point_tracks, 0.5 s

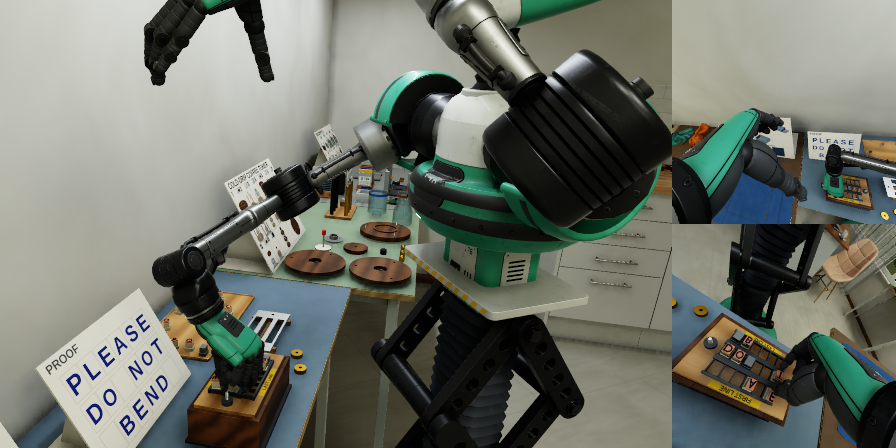R -166 261 829, -17 91 38, 96 24 -13, 10, tips 15 29 124, 15 66 126, 6 43 71, -10 40 62, -21 39 56. L -135 -172 556, -17 78 60, 94 -5 34, 96, tips 15 12 123, 21 -106 124, 4 -106 125, -13 -107 122, -28 -104 102. Base. Camera 611, 6 -95 -31
0: (242.1, 320.2, 0.783)
1: (226.1, 378.2, 0.831)
2: (242.9, 383.2, 0.827)
3: (0.015, 0.029, 0.124)
4: (0.015, 0.066, 0.126)
5: (0.006, 0.043, 0.071)
6: (-0.010, 0.040, 0.062)
7: (-0.021, 0.039, 0.056)
10: (216.7, -52.0, 0.484)
11: (265.0, 70.7, 0.576)
12: (158.2, 65.2, 0.537)
13: (0.015, 0.012, 0.123)
14: (0.021, -0.106, 0.124)
15: (0.004, -0.106, 0.125)
16: (-0.013, -0.107, 0.122)
17: (-0.028, -0.104, 0.102)
base: (0.000, 0.000, 0.000)

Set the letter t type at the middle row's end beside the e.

0: (243.8, 319.6, 0.782)
1: (226.9, 377.3, 0.830)
2: (245.4, 382.8, 0.826)
3: (0.015, 0.027, 0.124)
4: (0.015, 0.065, 0.126)
5: (0.006, 0.044, 0.074)
6: (-0.010, 0.040, 0.066)
7: (-0.021, 0.039, 0.059)
10: (216.6, -51.9, 0.484)
11: (265.0, 70.8, 0.576)
12: (158.1, 65.3, 0.537)
